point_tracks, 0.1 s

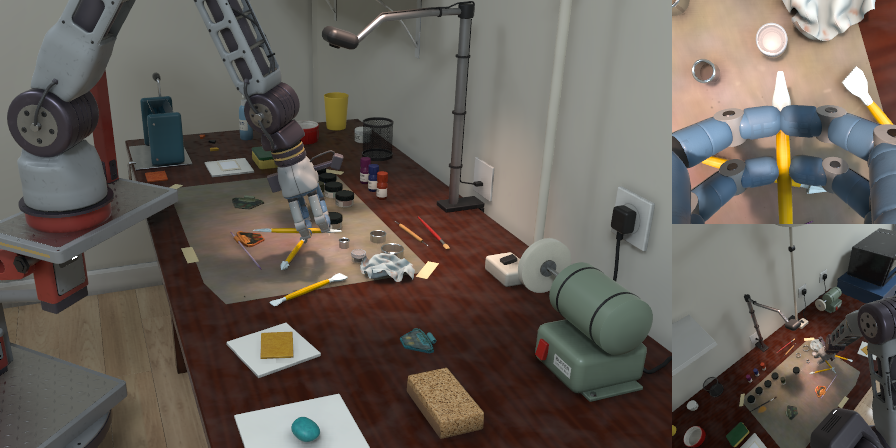R -34 16 1425, 31 88 37, 2 38 -93, 0, tips 18 -8 130, 18 5 130, -18 10 131, -18 -11 131. Base. Camera 648, 0 -92 -40
0: (295.9, 174.0, 1.381)
1: (317.1, 229.4, 1.435)
2: (317.1, 233.5, 1.416)
3: (0.018, -0.008, 0.130)
4: (0.018, 0.005, 0.130)
5: (-0.018, 0.010, 0.131)
6: (-0.018, -0.011, 0.131)
base: (0.000, 0.000, 0.000)

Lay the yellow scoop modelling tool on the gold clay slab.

0: (295.9, 173.3, 1.381)
1: (317.2, 228.6, 1.434)
2: (317.2, 232.8, 1.415)
3: (0.018, -0.006, 0.129)
4: (0.018, 0.002, 0.129)
5: (-0.018, 0.006, 0.129)
6: (-0.018, -0.007, 0.129)
